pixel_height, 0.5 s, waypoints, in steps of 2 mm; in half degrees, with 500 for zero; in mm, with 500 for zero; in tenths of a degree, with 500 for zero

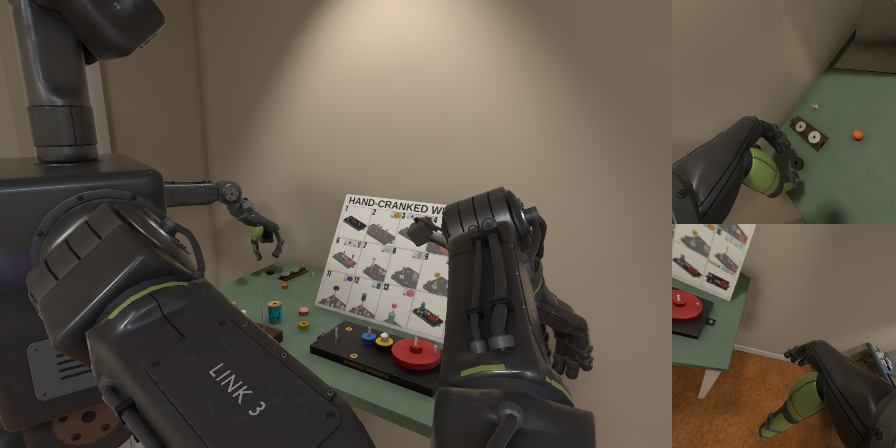R 213 296 441, -1 100 0, 84 1 54, 96, tips 15 -12 123, 21 106 124, 4 106 125, -13 107 122, -28 104 102. L -208 396 1212, 0 100 -1, -83 -1 -55, 36, tips 15 -21 125, 24 -72 125, 6 -72 125, -10 -40 66, -21 -39 60. Base. Camera 1264, 0 24 97, 100 1 0

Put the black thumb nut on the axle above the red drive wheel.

R519375484t500500500i500500500r500500500l500500500 L269270406501500500499t500500500i500501500m500500500r500501500l501500500 B500500500
